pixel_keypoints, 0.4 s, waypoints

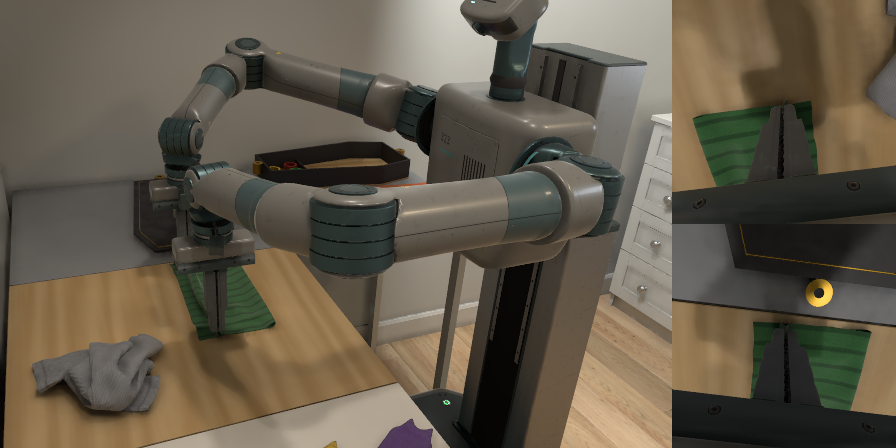R -313 65 1336, -5 90 42, 92 -12 37, 2. L -210 173 1115, -5 90 42, -92 12 -37, 2. Base. Camera 1423, 6 -91 -42

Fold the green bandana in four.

R347472501344551500357547502 L378561502374651502384648501 B500500500
